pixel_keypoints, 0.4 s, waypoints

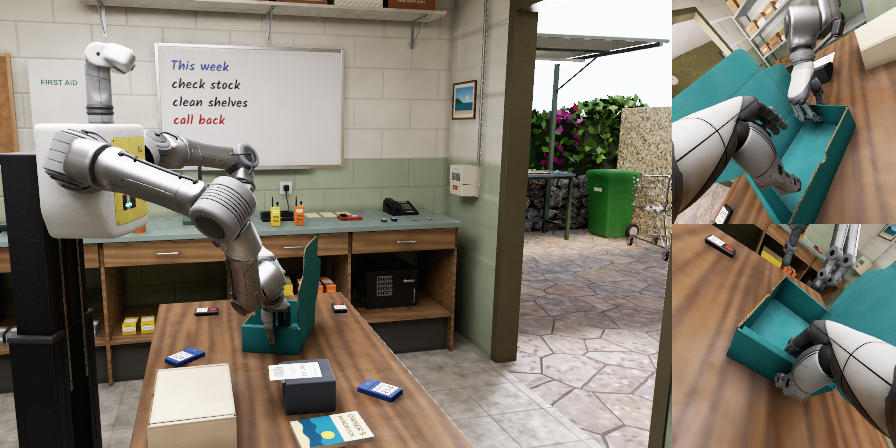R -171 320 1520, -1 98 18, 17 -18 97, 7, tips 17 42 131, 25 65 135, 6 66 135, -11 67 131. L -216 197 1658, 15 99 2, -72 10 69, 79, tips 11 -3 134, 25 -99 136, 7 -99 135, -11 -99 131. Base. Camera 619, 0 -98 -17

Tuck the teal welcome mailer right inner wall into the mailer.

R437611500436675503439672497t499524489i497482493m500492496r500496499 L392542458389609446419597463t500499500i500500500m500499500r500500500 B500500500
